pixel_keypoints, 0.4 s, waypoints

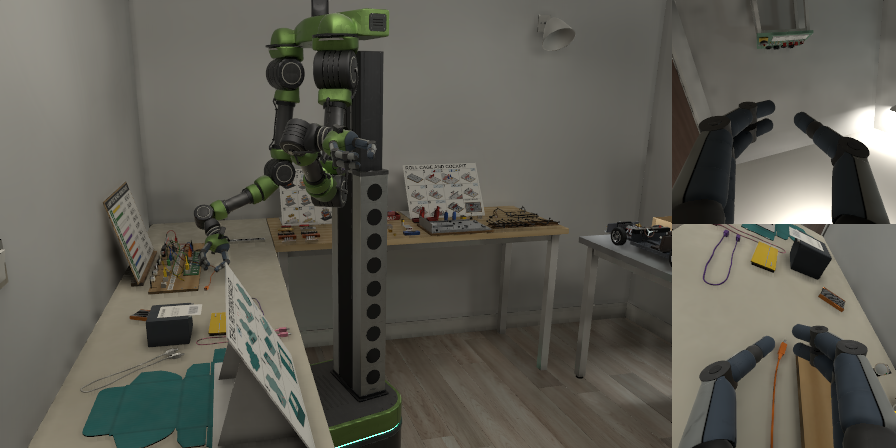R -432 148 1903, 0 66 -75, -88 -35 -31, 19, tips 0 -19 145, 12 17 147, -12 17 146. L 59 -151 1240, 43 41 -80, 89 -32 31, 21, tips 0 20 145, 12 -18 146, -12 -19 146. Base. Camera 672, -1 -97 -24

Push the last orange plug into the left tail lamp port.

R377551493376590493368587494i500500500m500499500 L502376500533395500517403500 B500500500
